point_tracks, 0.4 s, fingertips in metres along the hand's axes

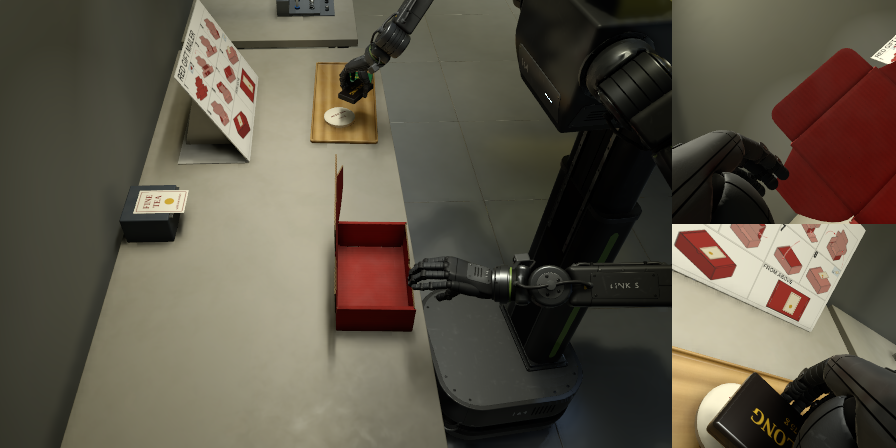R 53 -371 1586, -1 69 72, -84 -40 37, 51, tips 12 8 105, 17 71 106, 3 72 105, -11 71 102, -23 68 92. L 163 108 1010, -66 41 64, 72 59 37, 60, tips 12 -3 104, 17 -75 105, 3 -75 105, -10 -76 102, -23 -77 91. Base. Camera 991, 1 -70 -72
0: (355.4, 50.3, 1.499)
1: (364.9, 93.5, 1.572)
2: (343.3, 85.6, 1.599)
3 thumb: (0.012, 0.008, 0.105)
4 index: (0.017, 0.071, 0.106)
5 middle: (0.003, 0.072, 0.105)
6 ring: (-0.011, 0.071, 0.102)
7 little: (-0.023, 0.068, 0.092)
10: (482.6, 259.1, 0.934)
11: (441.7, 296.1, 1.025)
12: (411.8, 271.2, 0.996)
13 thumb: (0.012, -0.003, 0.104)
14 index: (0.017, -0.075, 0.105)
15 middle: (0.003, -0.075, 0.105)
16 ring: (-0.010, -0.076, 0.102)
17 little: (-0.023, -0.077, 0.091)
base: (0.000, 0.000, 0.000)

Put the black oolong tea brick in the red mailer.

0: (364.7, 69.9, 1.419)
1: (373.1, 111.5, 1.502)
2: (352.2, 108.9, 1.509)
3 thumb: (0.012, 0.020, 0.104)
4 index: (0.017, 0.064, 0.105)
5 middle: (0.003, 0.068, 0.105)
6 ring: (-0.011, 0.069, 0.102)
10: (482.7, 259.1, 0.934)
11: (441.7, 296.2, 1.025)
12: (411.9, 271.2, 0.996)
15 middle: (0.003, -0.076, 0.105)
